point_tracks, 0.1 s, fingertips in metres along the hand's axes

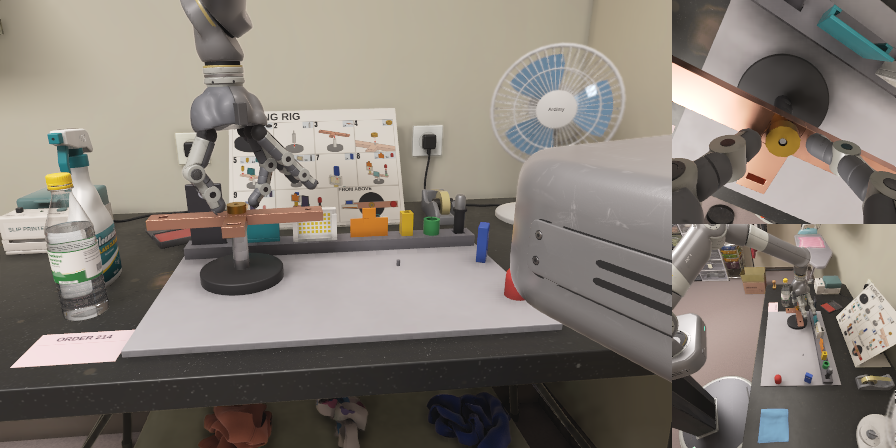R -164 -44 733, 3 95 30, 84 -19 50, 39, tips 0 -32 176, 30 124 157, 0 30 178, -30 124 157. Camera 330, -2 -95 -30
0: (227.7, 121.6, 0.697)
1: (218.0, 199.2, 0.719)
2: (252.1, 193.5, 0.748)
3 thumb: (0.000, -0.032, 0.176)
4 index: (0.030, 0.124, 0.157)
5 middle: (0.000, 0.030, 0.178)
6 ring: (-0.030, 0.124, 0.157)

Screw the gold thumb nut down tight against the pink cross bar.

0: (227.8, 121.4, 0.697)
1: (222.6, 200.3, 0.710)
2: (247.2, 192.0, 0.758)
3 thumb: (0.000, -0.032, 0.175)
5 middle: (0.000, 0.029, 0.178)
